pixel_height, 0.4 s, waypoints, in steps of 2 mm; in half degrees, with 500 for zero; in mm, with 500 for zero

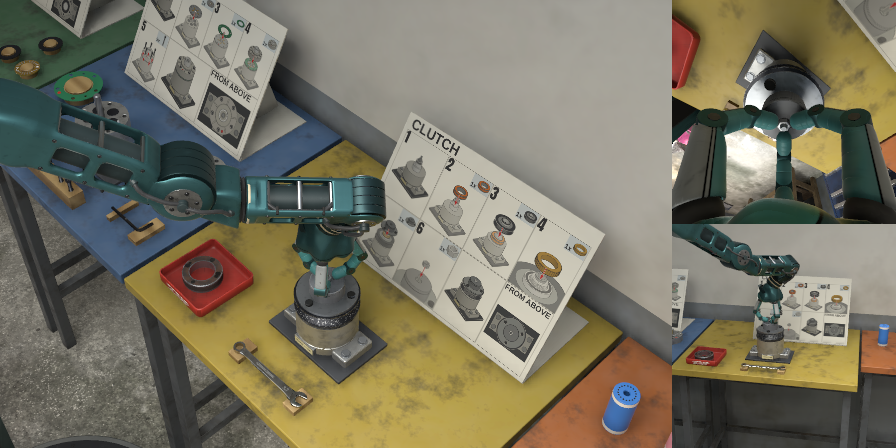R -14 1208 1028, 0 100 0, 77 0 -64, 17, tips 0 -16 137, 15 8 136, -15 8 137. Camera 2177, 0 72 69, 100 0 0

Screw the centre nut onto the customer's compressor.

R326280484500538499491t500503500i495497500m502498500
